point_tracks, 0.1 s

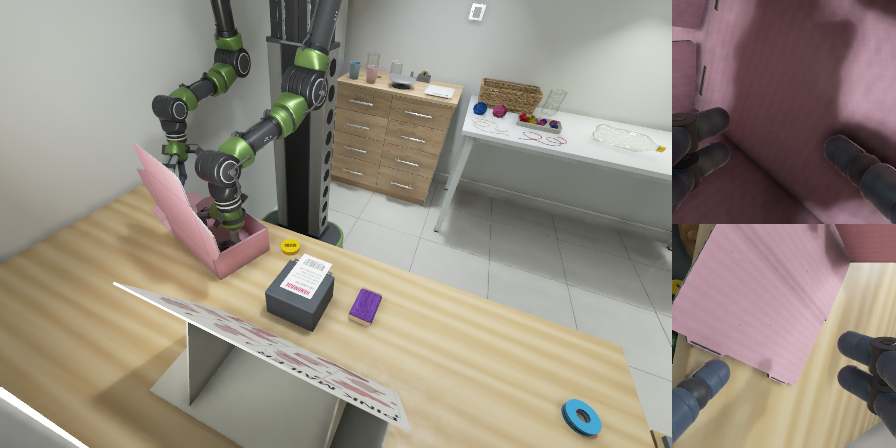R -517 -123 977, -2 99 -12, 9 -12 -99, 66, tips 0 -42 145, 12 41 147, -12 41 146. L -334 32 837, -56 49 67, 74 66 13, 57, tips 0 33 144, 12 -41 147, -12 -41 147. Base. Camera 619, 7 -76 -64
0: (176.5, 148.5, 0.991)
1: (179.2, 187.7, 1.020)
2: (167.4, 181.2, 0.934)
3: (0.000, -0.042, 0.145)
4: (0.012, 0.041, 0.147)
5: (-0.012, 0.041, 0.146)
10: (227.4, 212.5, 0.757)
11: (224.3, 244.0, 0.842)
12: (202.1, 225.5, 0.832)
13: (0.000, 0.033, 0.144)
14: (0.012, -0.041, 0.147)
15: (-0.012, -0.041, 0.147)
base: (0.000, 0.000, 0.000)

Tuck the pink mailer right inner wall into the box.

0: (176.3, 148.6, 0.991)
1: (179.0, 187.9, 1.019)
2: (167.2, 181.3, 0.934)
5: (-0.012, 0.040, 0.147)
10: (227.8, 215.0, 0.765)
11: (226.2, 247.4, 0.852)
12: (199.7, 224.9, 0.838)
13: (0.000, 0.050, 0.147)
